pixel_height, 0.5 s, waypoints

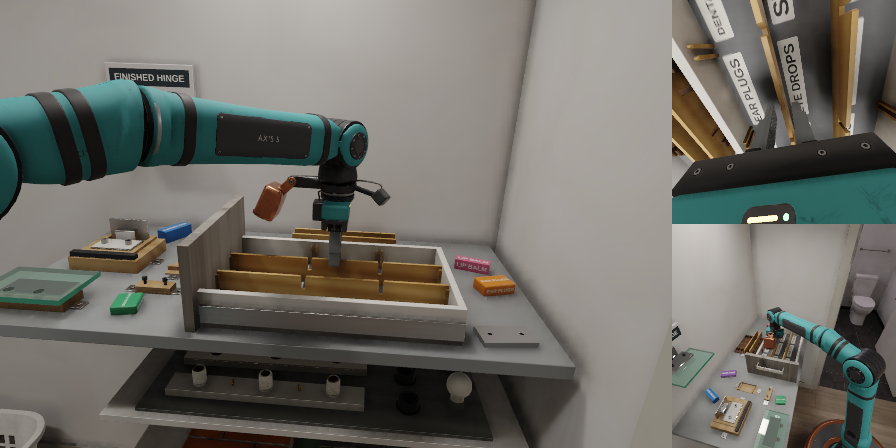R 8 331 772, -1 100 -1, -8 -1 -100, 22. Base. Camera 398, 1 32 95, 100 -3 0

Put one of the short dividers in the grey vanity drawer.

R331226125503551509500 B500500500
